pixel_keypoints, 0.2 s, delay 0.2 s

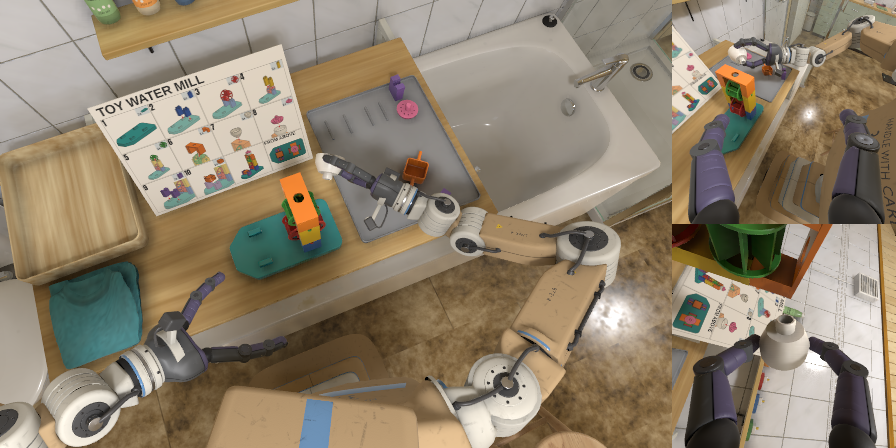R -9 -122 880, -89 -44 9, -7 -6 -100, 51, tips 0 -34 146, 0 34 146. L -136 130 659, 67 -34 66, 70 58 -42, 126, tips 0 75 146, 0 -74 147. Base. Camera 1880, 0 -32 -95

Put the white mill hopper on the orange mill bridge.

R540450469485410441480423461t500519495i500472492 L337690500441676500381581500 B500500500
